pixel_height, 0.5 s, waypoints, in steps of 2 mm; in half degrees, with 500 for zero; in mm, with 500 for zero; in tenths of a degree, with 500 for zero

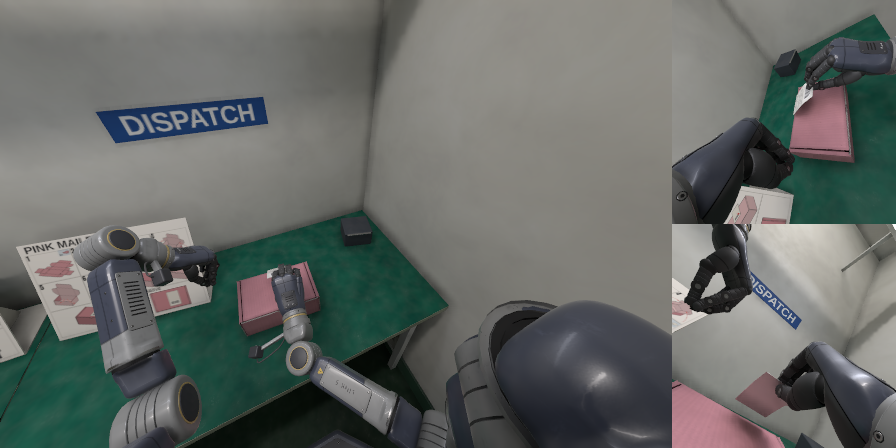R -166 542 401, -31 42 85, -16 -91 39, 0, tips 14 42 124, 18 52 125, 4 53 124, -12 50 120, -28 51 109. L -338 510 357, -2 100 -3, -57 -4 -82, 0, tips 14 -40 124, 22 -49 125, 4 -49 125, -12 -51 122, -27 -53 109. Base. Camera 1515, 0 65 76, 100 0 0

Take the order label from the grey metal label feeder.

R281286467488501495500t502515494i501487494m501494497r500500500 L253274477501535500500t500497498i500499500m500500499r500499500l500499500 B500500500
